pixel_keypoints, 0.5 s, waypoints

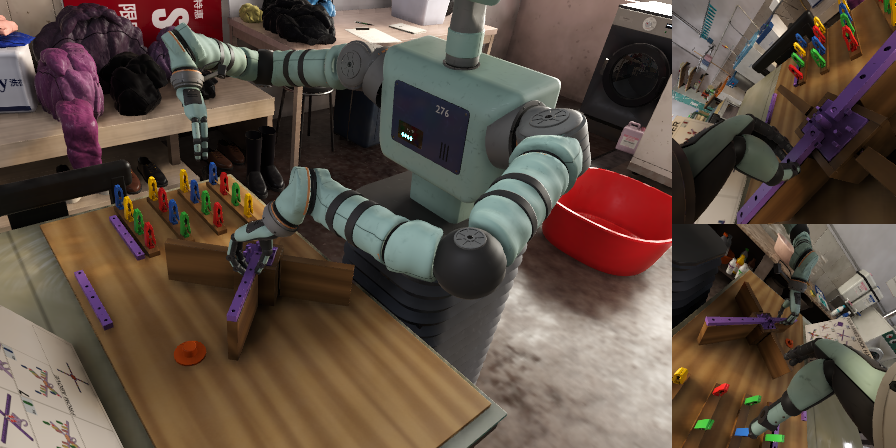R -287 -167 1059, -9 83 55, 31 55 -77, 81, tips 13 -10 103, 18 89 104, 3 90 105. L -154 79 910, -10 86 50, 99 15 -7, 11, tips 12 -27 104, 18 -51 105, 4 -51 106. Base. Camera 703, 9 -83 -55

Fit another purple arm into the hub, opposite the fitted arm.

R357295491359364492361394491t500505501i500495501m500495500 L416479501420565502409563501t500494499i500503499m500503499 B500500500
